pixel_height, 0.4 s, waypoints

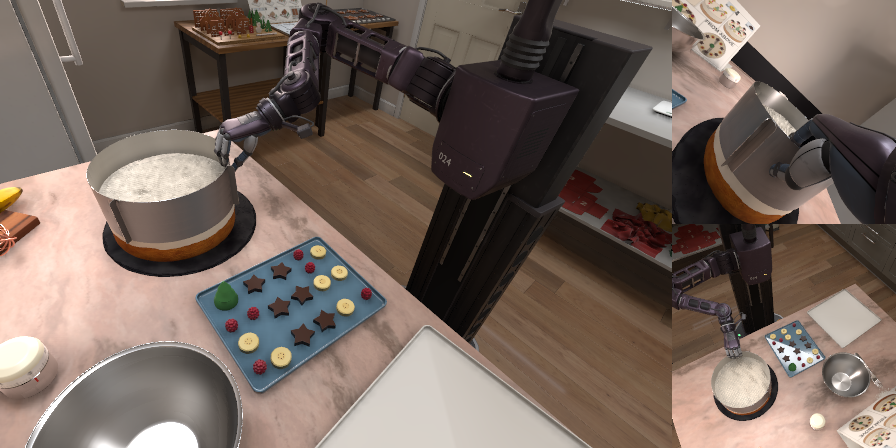R -169 402 606, -32 93 -17, -82 -37 -44, 0, tips 14 32 104, 18 42 104, 5 40 104, -11 41 103, -23 49 92. Base. Camera 527, 7 66 75, 99 -11 0

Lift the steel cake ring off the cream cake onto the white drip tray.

R228156146499501501500t504536478i498484491m499492495r501493496l500496499 B500500500
